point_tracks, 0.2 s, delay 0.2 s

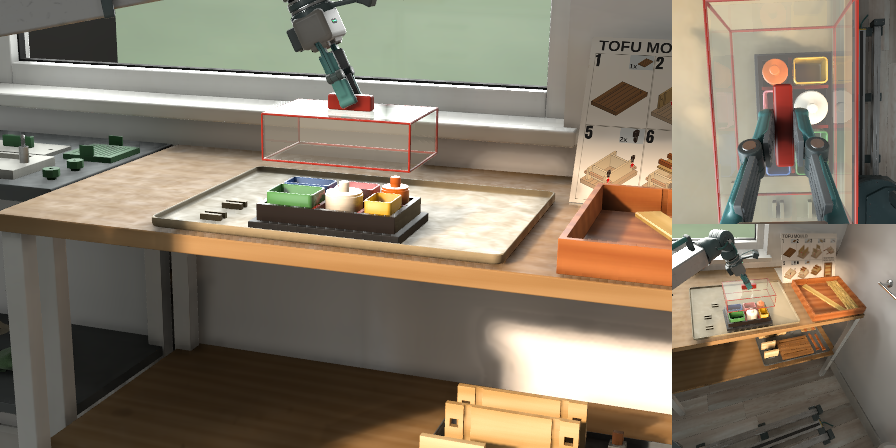R 20 -195 1693, 41 91 9, -36 25 -90, 16. Base. Camera 467, 0 -96 -27
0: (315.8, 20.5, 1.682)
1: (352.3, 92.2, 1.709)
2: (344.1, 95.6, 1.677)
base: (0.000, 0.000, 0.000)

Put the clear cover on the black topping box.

0: (304.1, 49.6, 1.682)
1: (338.8, 121.8, 1.701)
2: (334.1, 124.0, 1.683)
